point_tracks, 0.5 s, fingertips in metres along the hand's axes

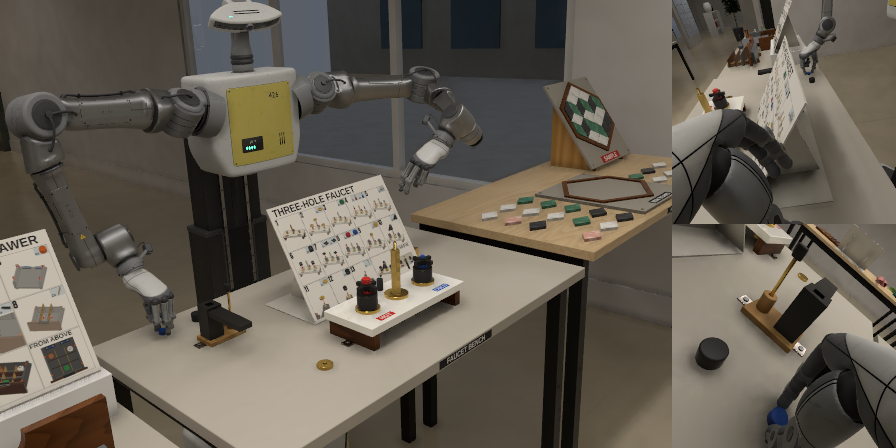R -416 247 1625, 6 95 30, 81 13 -57, 8, tips 16 34 134, 16 70 136, 7 47 80, -11 43 71. L 216 -112 1970, -31 82 49, 52 -28 80, 54, tips 13 -16 134, 25 -86 135, 7 -86 135, -11 -44 71. Base. Camera 717, -6 -95 -30
0: (154.4, 279.6, 1.589)
1: (157.4, 324.7, 1.634)
2: (165.3, 327.3, 1.617)
3 thumb: (0.016, 0.034, 0.134)
4 index: (0.016, 0.070, 0.136)
5 middle: (0.007, 0.047, 0.080)
6 ring: (-0.011, 0.043, 0.071)
10: (424.9, 148.4, 1.911)
11: (414.8, 181.3, 1.999)
12: (403.8, 187.3, 1.940)
13 thumb: (0.013, -0.016, 0.134)
14 index: (0.025, -0.086, 0.135)
15 middle: (0.007, -0.086, 0.135)
16 ring: (-0.011, -0.044, 0.071)
base: (0.000, 0.000, 0.000)

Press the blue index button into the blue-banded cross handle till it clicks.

0: (154.2, 280.2, 1.590)
1: (158.1, 325.7, 1.632)
2: (163.6, 327.5, 1.620)
3 thumb: (0.016, 0.041, 0.132)
4 index: (0.018, 0.059, 0.133)
5 middle: (0.007, 0.047, 0.076)
6 ring: (-0.011, 0.043, 0.068)
13 thumb: (0.013, -0.015, 0.134)
16 ring: (-0.011, -0.044, 0.072)
